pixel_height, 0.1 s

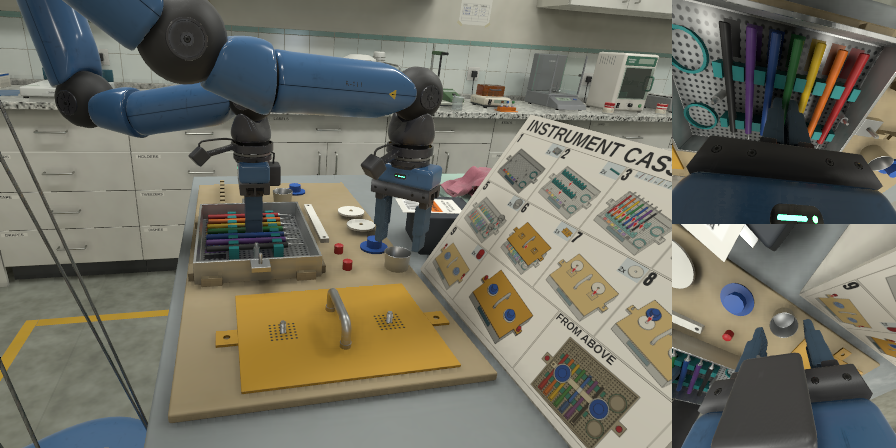R 119 288 665, 0 100 0, 85 0 -53, 54. L -130 316 746, 0 100 0, -23 0 97, 9. Base. Camera 355, 2 38 93, 100 -6 0

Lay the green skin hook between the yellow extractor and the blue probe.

L252225039500500500515 B500500500
